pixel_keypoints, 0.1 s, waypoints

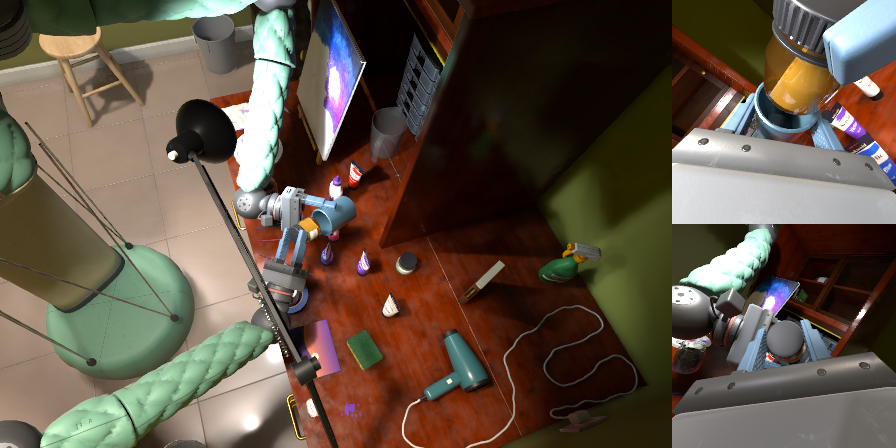R -94 25 992, 25 -96 14, 68 7 -73, 46. L -14 -13 1055, 97 20 -16, -7 79 61, 69. Camera 1877, 6 -44 -89

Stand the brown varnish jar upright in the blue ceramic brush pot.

R445590500452513495466516505 L447476500492508495494471504
